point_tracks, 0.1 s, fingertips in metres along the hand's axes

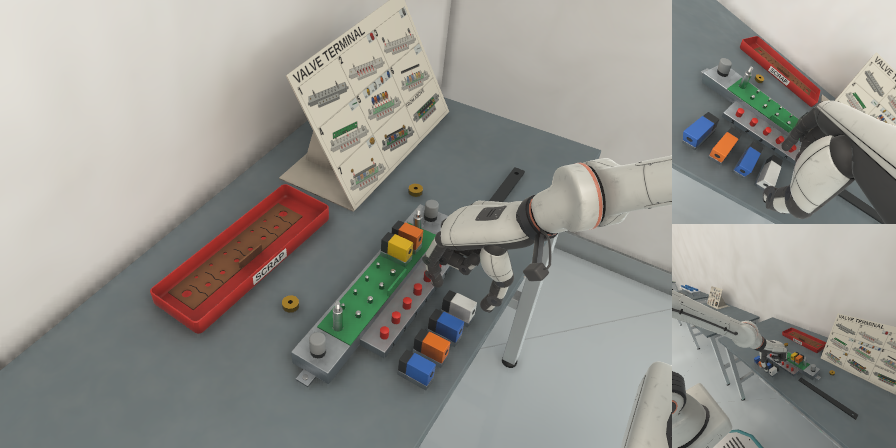R 208 107 1045, 1 72 70, -82 -39 41, 44, tips 22 21 176, 22 111 178, 8 62 105, -14 57 94, -30 55 85. Base. Camera 1695, -1 -72 -69
0: (472.1, 236.8, 0.961)
1: (479.6, 296.7, 1.032)
2: (444.3, 279.9, 1.058)
3 thumb: (0.022, 0.021, 0.176)
4 index: (0.022, 0.111, 0.178)
5 middle: (0.008, 0.062, 0.105)
6 ring: (-0.014, 0.057, 0.094)
7 little: (-0.030, 0.055, 0.085)
base: (0.000, 0.000, 0.000)

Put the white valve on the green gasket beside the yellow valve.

0: (471.7, 239.0, 0.964)
1: (479.3, 298.6, 1.035)
2: (443.8, 281.7, 1.061)
